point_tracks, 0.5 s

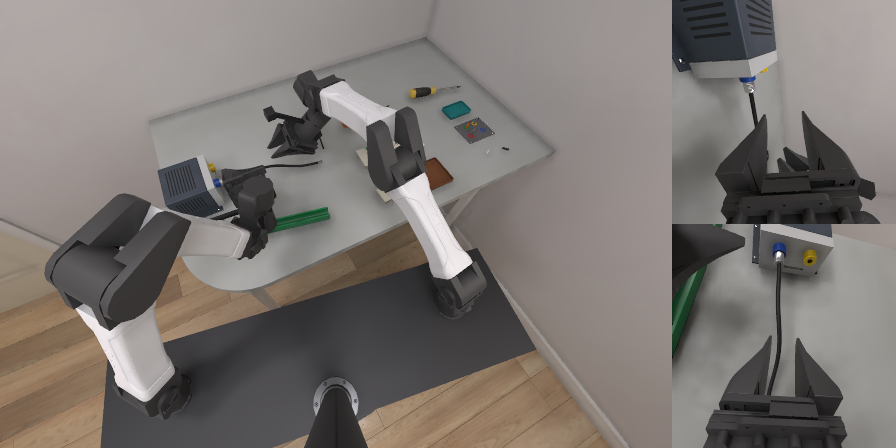R -177 -205 756, -65 45 61, -36 -89 27, 30. L -273 -114 688, -41 -69 59, -11 -60 -79, 44. Camera 687, 0 -46 -89
0: (295.8, 120.6, 0.682)
1: (274.4, 157.3, 0.749)
2: (269.0, 142.5, 0.763)
10: (236.9, 209.5, 0.617)
11: (221.9, 168.5, 0.663)
12: (232.6, 187.0, 0.713)

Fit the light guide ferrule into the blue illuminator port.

0: (296.0, 116.5, 0.666)
1: (274.4, 154.8, 0.732)
2: (268.8, 140.0, 0.746)
10: (236.9, 209.8, 0.618)
11: (221.9, 169.1, 0.664)
12: (232.5, 187.7, 0.714)
